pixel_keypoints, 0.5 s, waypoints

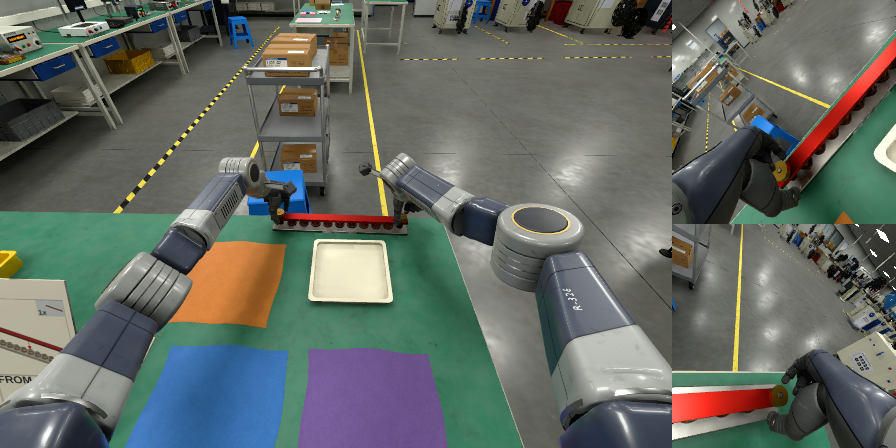R 191 -24 838, 0 73 68, 58 -55 60, 28, tips 15 17 124, 15 76 126, 7 43 74, -10 40 66, -22 39 59. L -158 -29 843, 0 73 68, -30 65 -70, 27, tips 15 -18 124, 15 -76 126, 6 -43 74, -10 -40 66, -22 -39 59. Base. Head 0 43. Camera 611, 0 -73 -68

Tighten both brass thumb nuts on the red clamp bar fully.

R572434500563492502567480499t500500500i500500500m500500500r500500499l500500500 L438430506442490501446472510t500501500i500500500m499500500r500500500l501500499 B500500500 E501500
